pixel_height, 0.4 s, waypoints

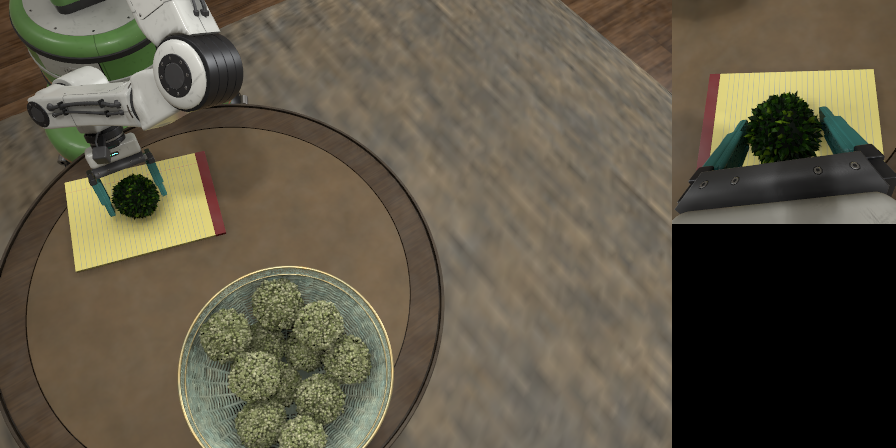R -340 927 508, 27 82 -51, -88 0 -48, 94. Camera 980, 6 89 45, 100 -7 0

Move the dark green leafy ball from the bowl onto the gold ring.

R119166118500500500500
